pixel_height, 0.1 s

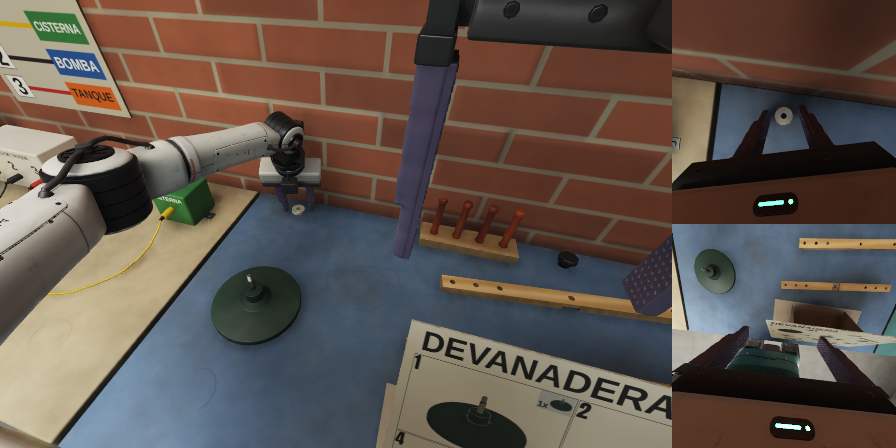R 114 143 123, 0 100 0, 95 0 -30, 128. L -98 496 608, 0 94 34, 100 0 -1, 54. Base. Head 18 43. Camera 514, 0 68 74, 100 0 0

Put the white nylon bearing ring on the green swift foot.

R518257371 L297205018500500500460 B500500500
